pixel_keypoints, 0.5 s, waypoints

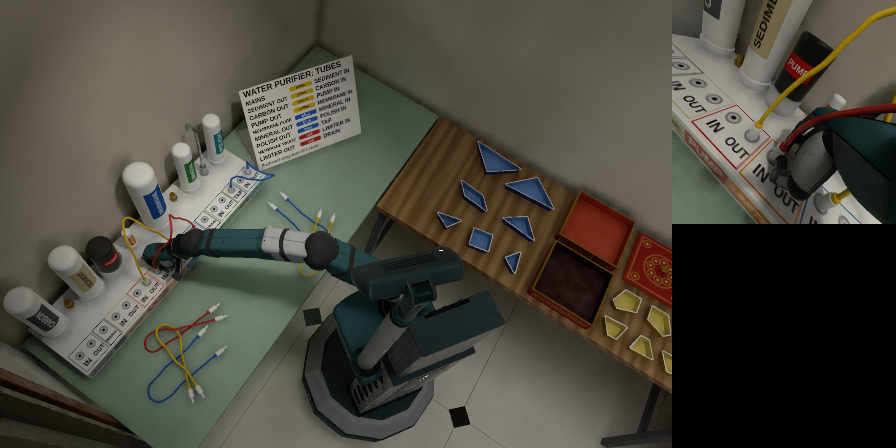R -545 134 1579, -23 56 79, -92 -40 2, 2, tips 17 34 106, 18 57 108, 6 45 63. Base. Camera 1580, 11 -45 -89

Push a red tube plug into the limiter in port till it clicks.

R321532502327568500317561501t500493501i499511499m500499506 B500500500
